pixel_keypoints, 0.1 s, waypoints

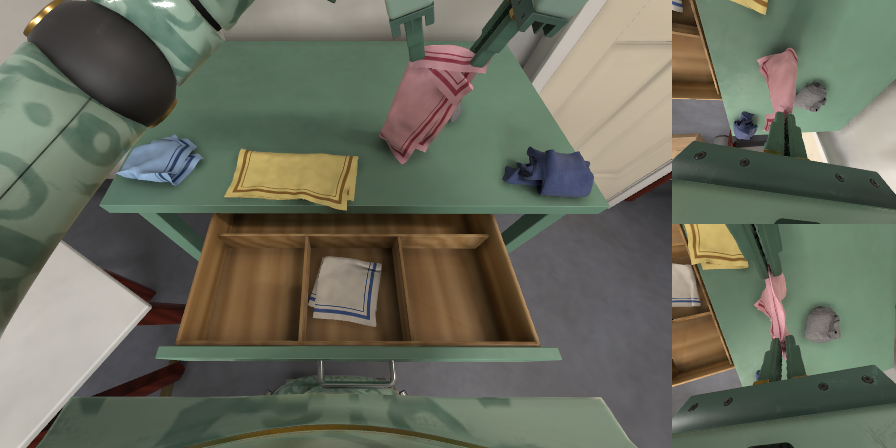R 212 -250 374, -18 25 95, 0 -97 25, 8. L 117 -256 371, 38 24 89, 1 -97 26, 3. Base. Head 0 60. Camera 1187, 0 -50 -87

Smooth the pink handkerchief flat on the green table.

R706175603633299580632279573 L560174601572275573573290580 B500500500 E500497
